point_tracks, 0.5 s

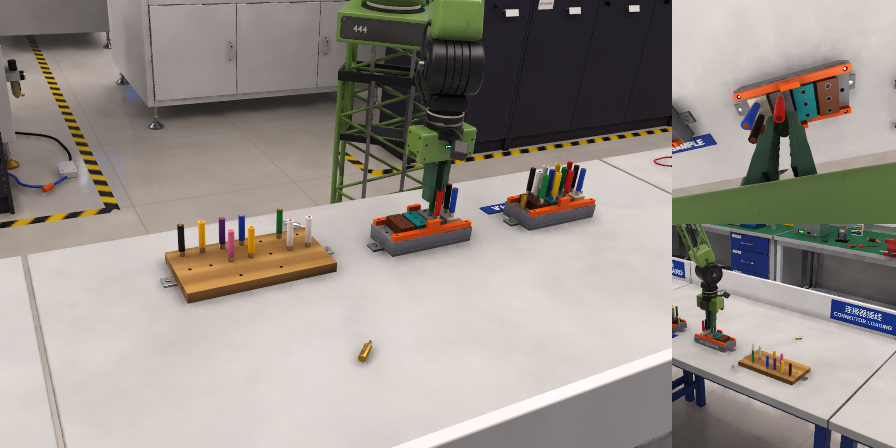R 172 -41 1204, -7 89 46, -89 16 -43, 13. Base. Camera 583, 6 -89 -46
0: (440.6, 136.7, 1.149)
1: (439.1, 198.9, 1.211)
2: (423.7, 201.5, 1.197)
base: (0.000, 0.000, 0.000)

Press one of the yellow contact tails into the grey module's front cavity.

0: (441.0, 130.1, 1.144)
1: (440.9, 192.6, 1.207)
2: (422.7, 195.7, 1.190)
